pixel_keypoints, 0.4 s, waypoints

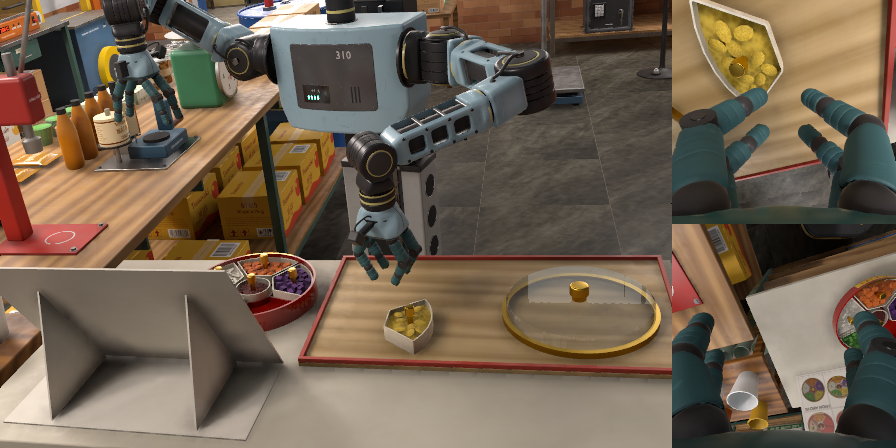R -392 -228 1613, 12 90 42, 88 10 -47, 112, tips 19 -66 131, 19 66 131, -19 66 131, -19 -66 131. L 93 79 1346, 17 85 50, -82 -16 55, 27, tips 18 22 131, 19 -21 131, -19 -21 131, -19 22 131. Base. Camera 751, -12 -90 -42

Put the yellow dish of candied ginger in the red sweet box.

R299251500289334500337337500 L568512486564597485587601491t500500500i500500500m500500500r500500500 B500500500
